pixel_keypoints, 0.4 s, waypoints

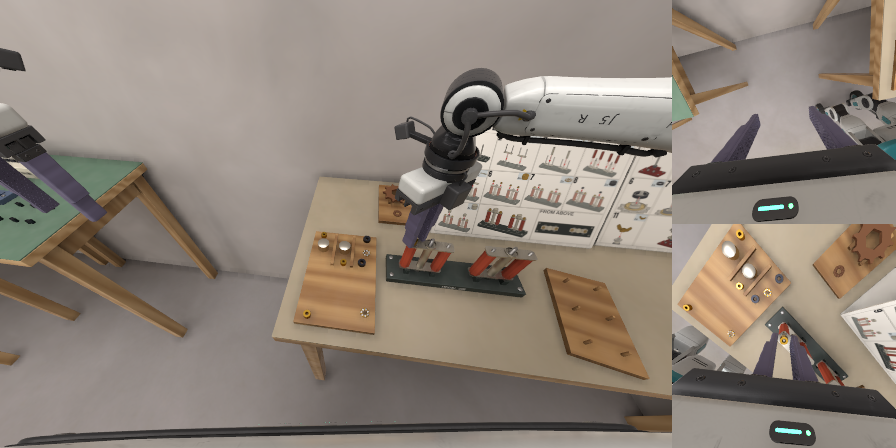R 163 27 462, 1 66 75, 87 -38 32, 23. L -459 -28 385, 0 66 75, 98 15 -13, 92. Base. Head -1 48. Camera 498, 0 -67 -75

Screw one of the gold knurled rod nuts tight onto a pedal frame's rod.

R596452501572527493583510507 L156377501261481500208468501 B500500500
